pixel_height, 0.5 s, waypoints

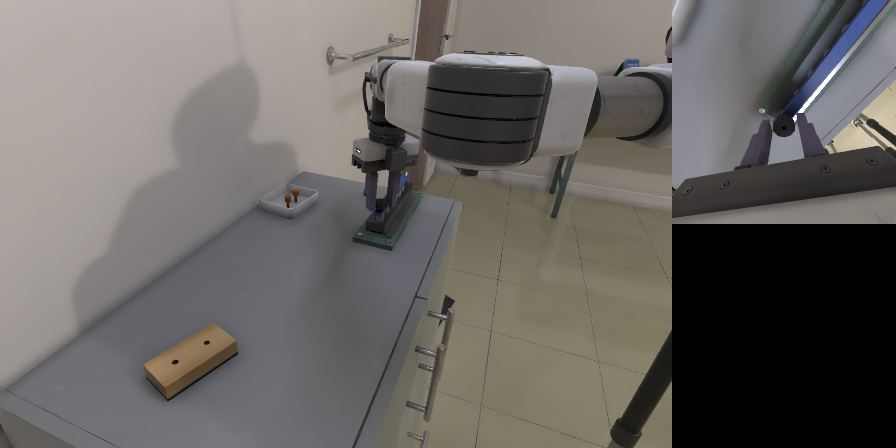R 96 340 717, 0 100 0, 90 0 43, 34. Base. Camera 419, 2 48 88, 100 -3 0

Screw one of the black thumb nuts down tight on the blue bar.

R380201079500399500500 B500500500
